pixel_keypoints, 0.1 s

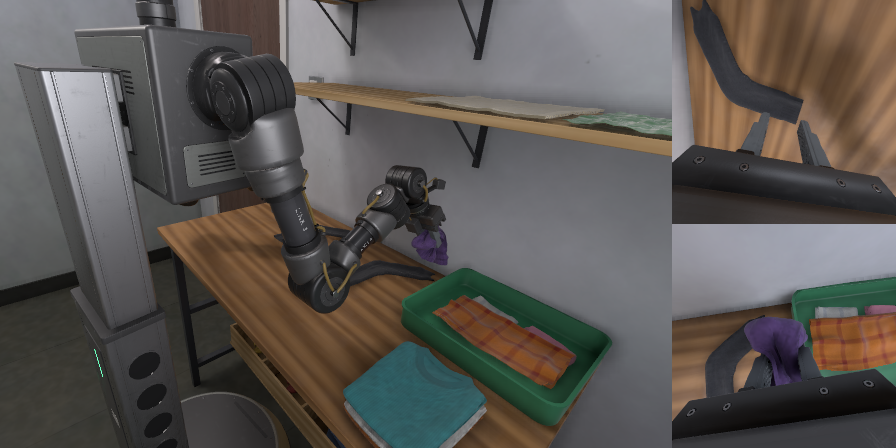R 253 45 946, 43 69 58, 67 19 -72, 30. L -182 -37 1219, 14 82 55, -74 46 -50, 40. Base. Camera 585, 5 -91 -41

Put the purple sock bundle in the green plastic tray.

R597485460602532458617538462 L439436500 B500500500
